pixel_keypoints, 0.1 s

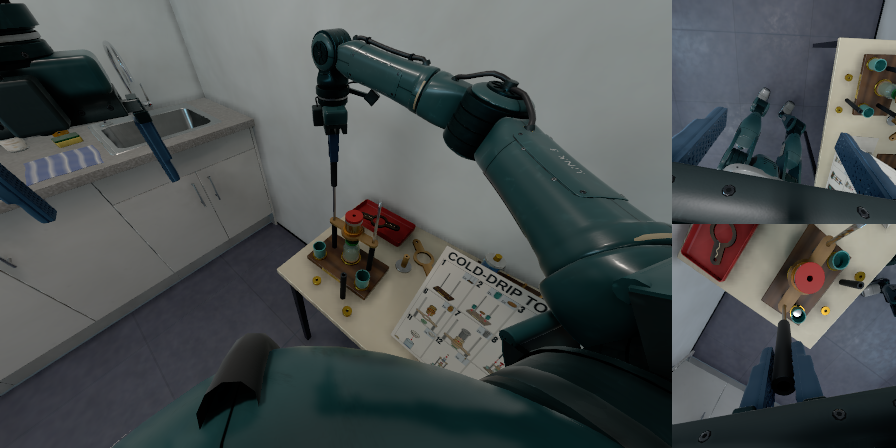R -6 -175 565, 0 71 71, 14 70 -70, 17. L -258 -42 258, 0 70 71, 79 -44 43, 110. Base. Head -18 45. Camera 666, 0 -71 -71

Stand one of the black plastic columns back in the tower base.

R496330522496401508497406529 L167255500 B500500500 E500500
